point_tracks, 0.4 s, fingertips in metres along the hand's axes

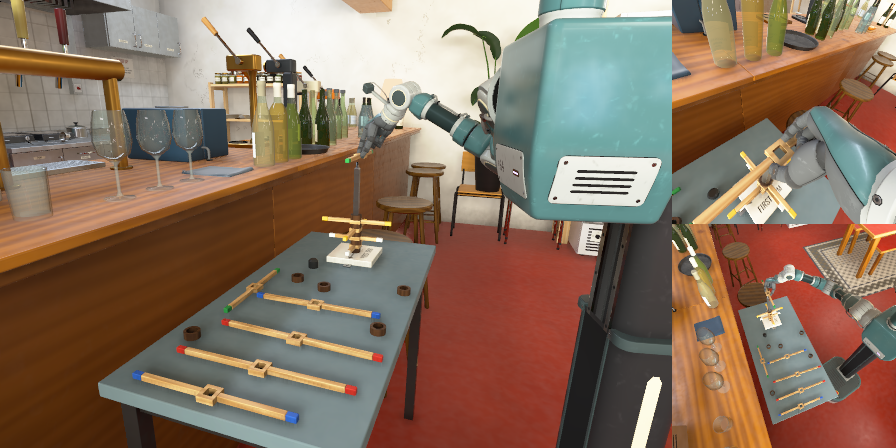R 79 -222 1276, -43 88 20, -16 -30 94, 22, tips 15 22 125, 15 72 126, 7 44 64, -10 42 57, -22 42 52. Base. Camera 1215, 1 -96 -28
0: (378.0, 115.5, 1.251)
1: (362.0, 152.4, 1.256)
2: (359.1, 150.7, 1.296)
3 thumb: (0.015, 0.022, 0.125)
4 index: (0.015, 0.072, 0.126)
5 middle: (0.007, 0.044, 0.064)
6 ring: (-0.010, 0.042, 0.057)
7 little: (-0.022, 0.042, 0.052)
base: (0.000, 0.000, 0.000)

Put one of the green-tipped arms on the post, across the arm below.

0: (374.7, 127.1, 1.259)
1: (358.0, 163.2, 1.271)
2: (356.2, 161.9, 1.296)
3 thumb: (0.016, 0.029, 0.123)
4 index: (0.016, 0.064, 0.124)
6 ring: (-0.011, 0.042, 0.056)
7 little: (-0.021, 0.041, 0.052)
